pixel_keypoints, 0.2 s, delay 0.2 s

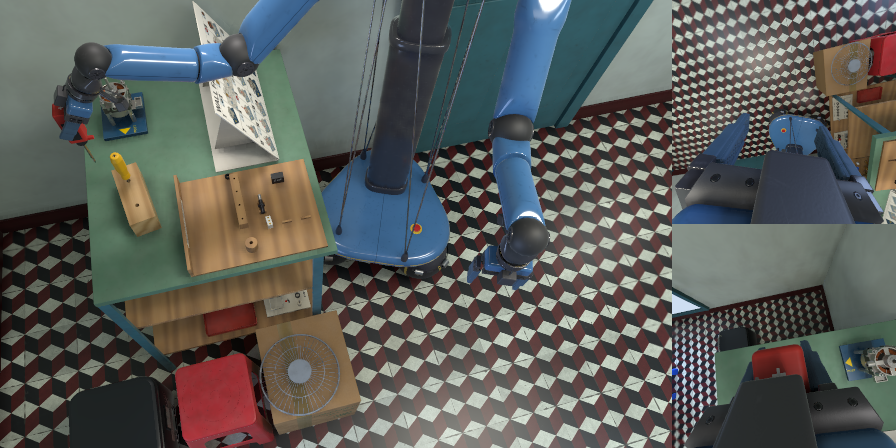R -639 -233 1266, -58 49 65, -24 -87 44, 46. L 363 127 1232, -4 46 89, -99 -15 3, 94. Base. Camera 1356, 4 -46 -89

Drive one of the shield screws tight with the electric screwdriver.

R254257537238315539242290536 L672550500 B500500500
